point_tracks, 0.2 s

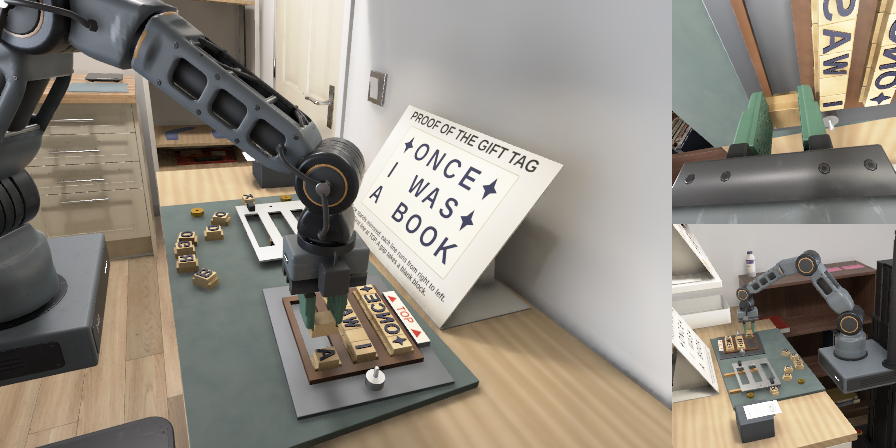R -20 113 528, -8 89 45, 95 -8 31, 27. Base. Camera 421, 8 -89 -45
0: (326.2, 228.4, 0.474)
1: (302.7, 311.8, 0.521)
2: (337.0, 306.7, 0.535)
base: (0.000, 0.000, 0.000)

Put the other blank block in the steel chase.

0: (326.5, 232.1, 0.478)
1: (306.6, 314.2, 0.525)
2: (334.1, 310.0, 0.537)
